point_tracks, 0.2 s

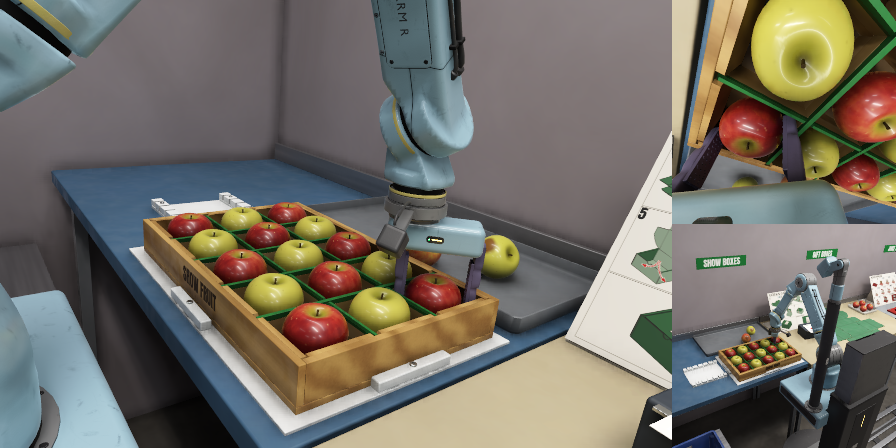R 81 74 598, -8 95 30, -98 -12 13, 69. Base. Camera 299, 8 -95 -30
0: (417.1, 186.8, 0.562)
1: (442.1, 291.3, 0.592)
2: (366.7, 281.0, 0.603)
base: (0.000, 0.000, 0.000)

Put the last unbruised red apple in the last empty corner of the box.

0: (417.5, 179.5, 0.559)
1: (442.7, 285.0, 0.589)
2: (366.8, 274.7, 0.600)
